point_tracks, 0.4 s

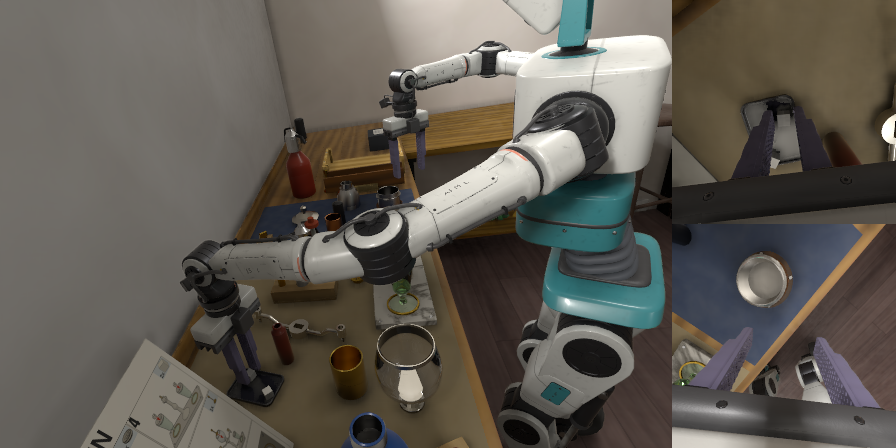R 224 -167 1190, 16 87 47, 88 -34 33, 78. L -173 290 772, 16 87 47, 42 -49 76, 26. Base. Camera 1430, -16 -87 -47
0: (405.5, 129.7, 1.133)
1: (394.9, 173.1, 1.173)
2: (421.4, 163.7, 1.206)
10: (229.9, 324.3, 0.715)
11: (254.1, 360.8, 0.789)
12: (240.5, 378.7, 0.754)
base: (0.000, 0.000, 0.000)

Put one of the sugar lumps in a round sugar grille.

0: (405.6, 129.7, 1.133)
1: (395.1, 173.1, 1.173)
2: (421.5, 163.6, 1.206)
10: (229.8, 324.3, 0.715)
11: (253.0, 362.2, 0.786)
12: (241.5, 377.3, 0.757)
